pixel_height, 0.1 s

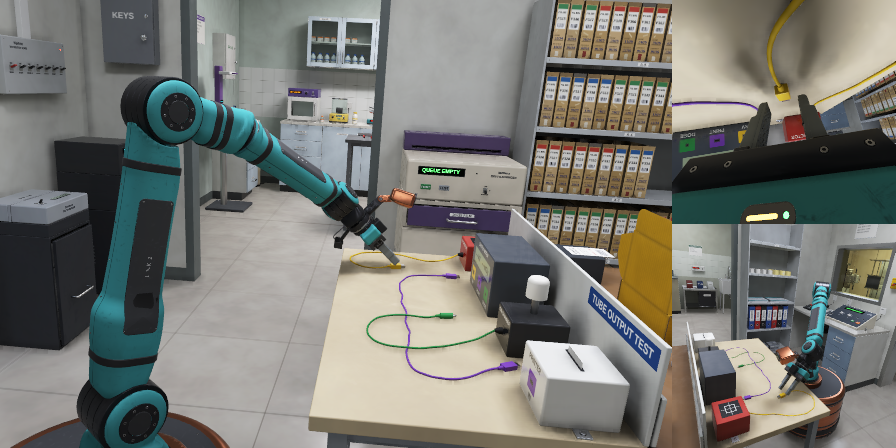R 180 450 1373, 70 70 11, -16 0 99, 37. Camera 484, 1 26 97, 100 -5 0

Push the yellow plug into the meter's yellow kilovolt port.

R393261018500500500500
